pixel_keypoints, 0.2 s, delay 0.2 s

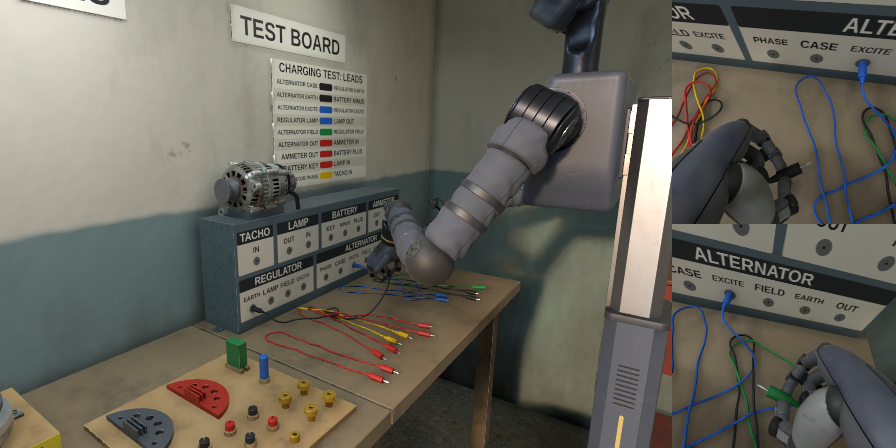R 278 120 1444, -19 97 -14, -62 -1 78, 0, tips 19 36 105, 19 57 107, 7 45 63, -10 43 56, -22 42 51. L 157 153 1276, 45 74 50, 89 -42 -17, 1, tips 18 -36 106, 19 -57 107, 7 -45 62, -11 -43 56, -22 -42 51. Base. Camera 496, 0 -98 -21

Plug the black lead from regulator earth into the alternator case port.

R578505502566555508565555511t503524482i505477483r500499499l501500500 L527537518541571535538574531t501489494i502511494m500500500r500500500l501501500 B500500500
